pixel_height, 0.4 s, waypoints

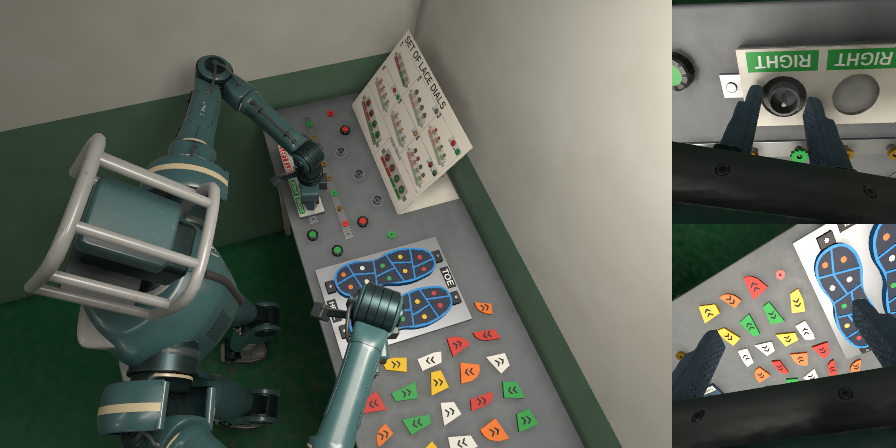R 80 848 194, 0 100 0, -4 0 100, 110. L -37 1120 650, 1 100 1, -4 -1 100, 36. Base. Camera 1156, 3 89 46, 100 -3 0

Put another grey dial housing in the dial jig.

R364340308 L324183072500500500508 B500500500
